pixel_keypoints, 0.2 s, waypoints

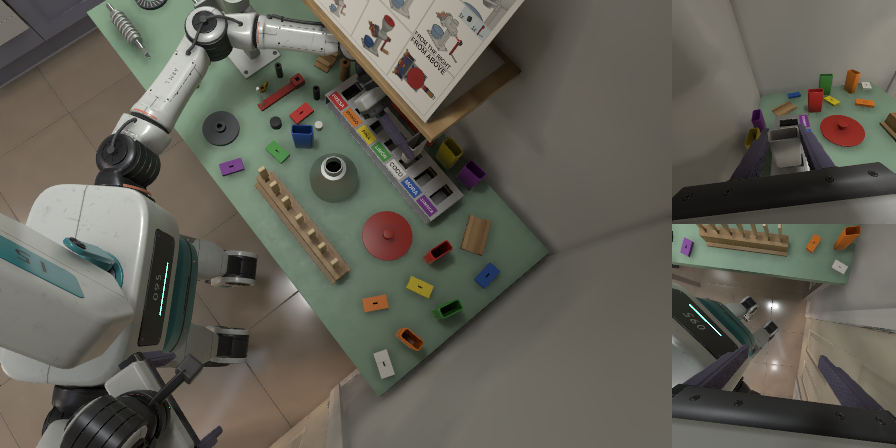R -232 272 691, 0 23 97, 59 78 -18, 128. L 188 -179 994, 58 75 31, -75 64 -15, 51. Camera 1063, 0 -23 -97

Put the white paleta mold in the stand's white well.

R324776499 L556319501571400501594375499
